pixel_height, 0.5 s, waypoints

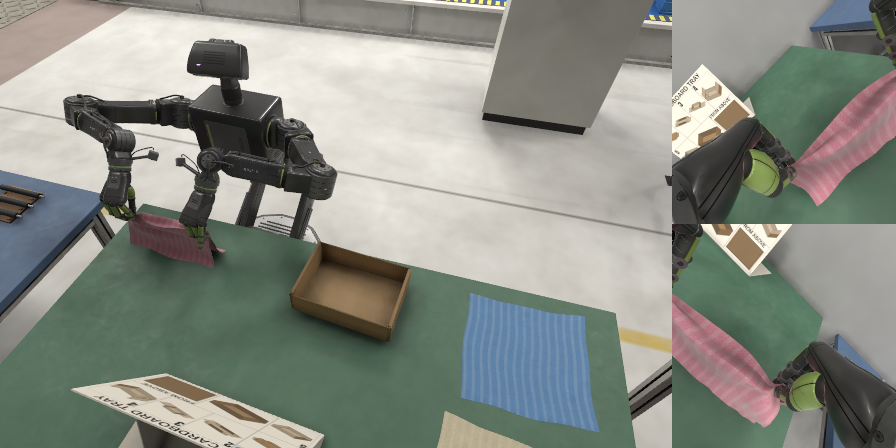R -627 895 877, -1 100 -2, -16 -2 -99, 0, tips 15 39 125, 22 50 125, 4 48 126, -13 47 122, -28 49 109. L -408 895 802, -1 100 -2, 46 2 89, 0, tips 16 -31 123, 21 -44 124, 4 -44 124, -12 -47 122, -28 -88 110. Base. Camera 1014, -1 73 68, 100 2 0

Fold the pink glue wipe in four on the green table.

R119211159497500501500t506542475i495474486m501487493r500500500l500500500 L189230159497500501500t505463482i497520489m501508495r500499500l500499500 B500500500
